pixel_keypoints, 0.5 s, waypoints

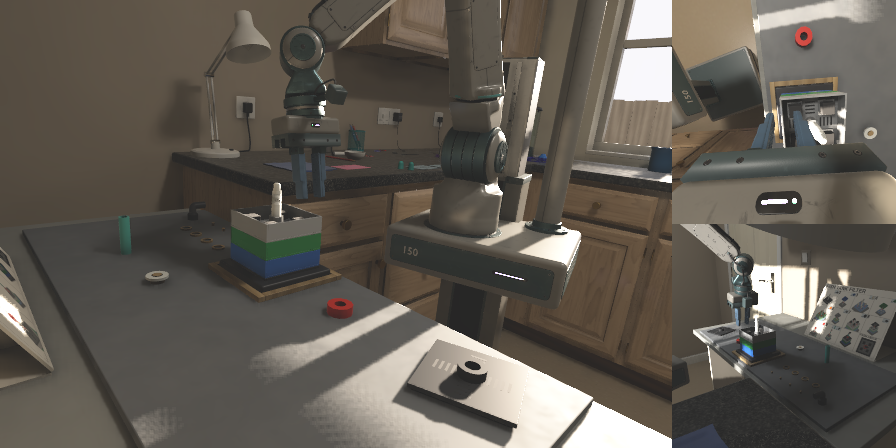R -43 -56 714, 6 99 12, -74 12 -66, 27. Camera 295, 7 -96 -26

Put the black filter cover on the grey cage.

R530394315552517318525527296
